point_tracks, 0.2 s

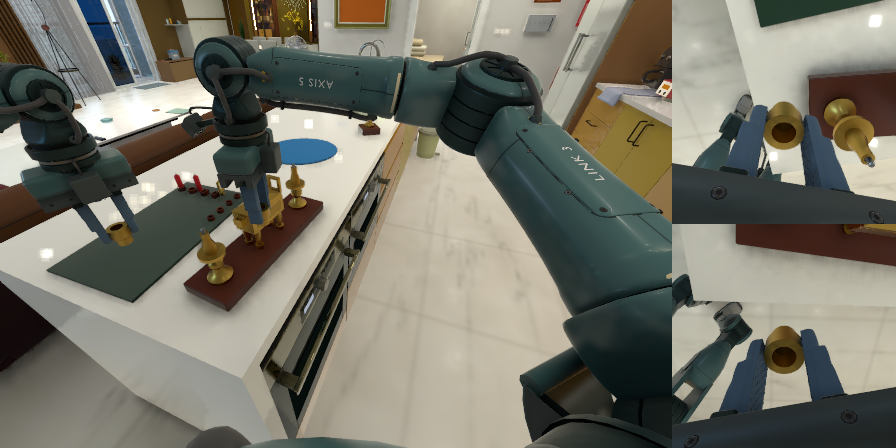R -128 -23 446, 0 79 61, 10 -61 79, 29. L -364 9 443, 0 79 62, 69 -45 57, 29. Base. Head -22 38. Camera 486, 0 -79 -62
0: (243.9, 138.9, 0.373)
1: (254.0, 217.7, 0.427)
2: (263.4, 201.1, 0.466)
10: (73.2, 162.0, 0.368)
11: (133.6, 222.1, 0.457)
12: (99.6, 235.7, 0.429)
base: (0.000, 0.000, 0.000)
head: (-0.383, 0.664)

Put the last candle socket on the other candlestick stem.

0: (243.7, 138.7, 0.372)
1: (256.8, 212.4, 0.438)
2: (260.6, 205.6, 0.454)
10: (72.9, 161.8, 0.368)
11: (123.8, 225.8, 0.448)
12: (109.8, 231.4, 0.437)
base: (0.008, -0.035, 0.055)
